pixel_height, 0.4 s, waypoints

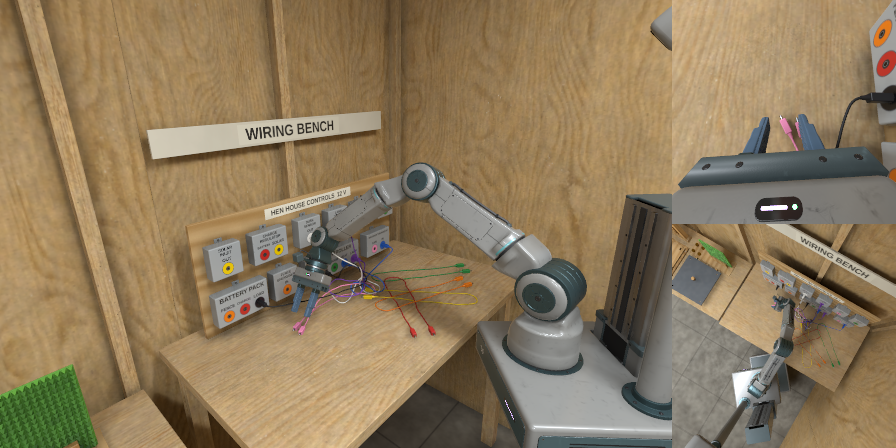R -132 585 980, -35 82 -45, -80 -1 60, 41. Base. Camera 658, -2 31 95, 100 5 0

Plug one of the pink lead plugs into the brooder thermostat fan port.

R301313060500500500500 B500500500
